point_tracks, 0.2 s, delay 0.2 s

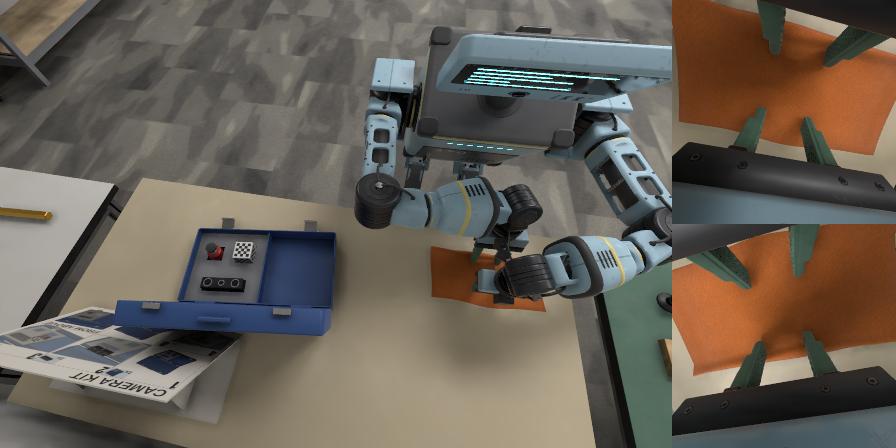R 400 93 853, 1 64 77, -99 -11 11, 49. L 384 167 812, 6 32 94, 99 12 -10, 47. Base. Camera 823, -3 -49 -87
0: (502.5, 230.0, 0.761)
1: (498.5, 259.5, 0.850)
2: (471.6, 256.3, 0.857)
10: (507.3, 281.5, 0.699)
11: (499.8, 290.5, 0.809)
12: (472.4, 286.7, 0.816)
base: (0.000, 0.000, 0.000)

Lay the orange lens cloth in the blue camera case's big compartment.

0: (501.7, 231.6, 0.765)
1: (497.8, 260.8, 0.853)
2: (471.0, 257.6, 0.861)
10: (505.9, 282.0, 0.705)
11: (498.6, 290.9, 0.815)
12: (471.4, 287.1, 0.822)
